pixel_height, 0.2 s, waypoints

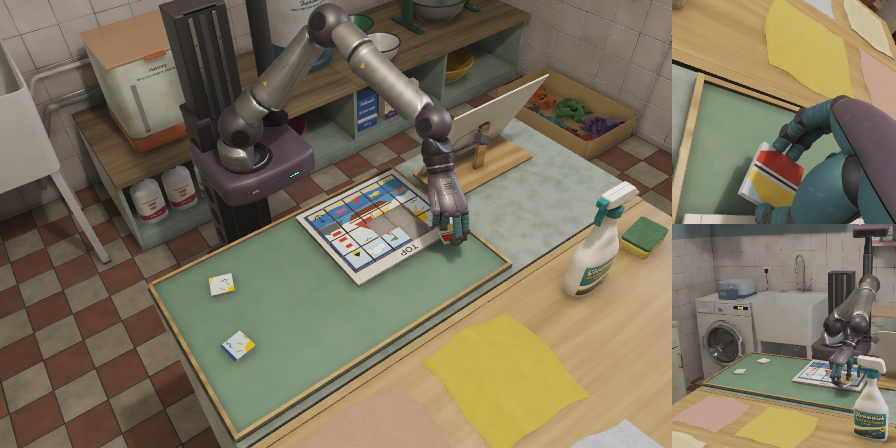R 210 883 856, 1 100 -4, 22 -4 -98, 45, tips 15 15 124, 23 75 125, 6 75 126, -10 41 58, -21 40 53. Base. Camera 950, -4 70 71, 100 5 0

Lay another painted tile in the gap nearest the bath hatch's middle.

R404218067495583501486t501519497i499491498m500491498r499503498l500501498 B500500500
